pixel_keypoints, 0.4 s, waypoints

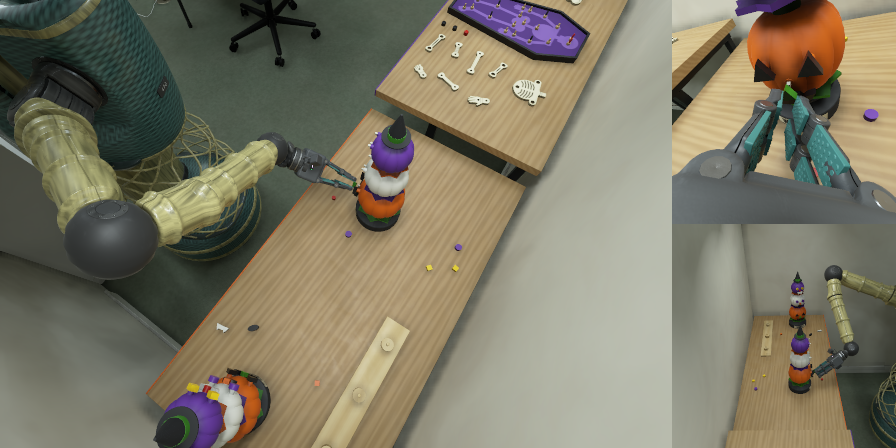R 31 -125 972, 88 32 36, -40 90 16, 15. Base. Camera 947, -1 -38 -92

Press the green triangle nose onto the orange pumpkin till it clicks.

R475412497514430498510442497 B500500500
